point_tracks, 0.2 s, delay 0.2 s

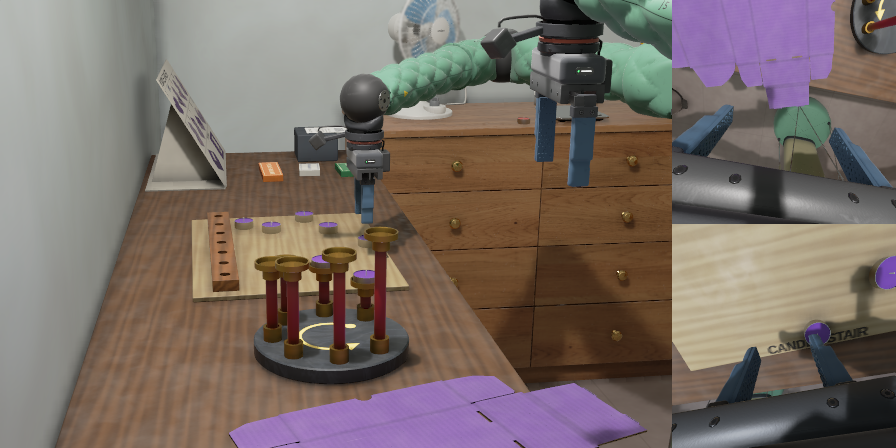R 51 -22 1704, 0 96 28, -15 -27 95, 56. L 247 -68 1024, 0 96 28, -8 -28 96, 110. Base. Camera 548, 0 -96 -28
0: (363.3, 146.6, 1.671)
1: (366.5, 216.6, 1.668)
2: (359.0, 205.6, 1.740)
10: (566.8, 51.0, 0.990)
11: (542.2, 149.2, 1.086)
12: (579.2, 174.8, 0.961)
base: (0.000, 0.000, 0.000)

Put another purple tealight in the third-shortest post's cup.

0: (367.8, 156.4, 1.725)
1: (371.0, 224.2, 1.723)
2: (363.5, 213.1, 1.795)
10: (566.4, 49.9, 0.991)
11: (541.9, 148.2, 1.086)
12: (578.9, 173.6, 0.962)
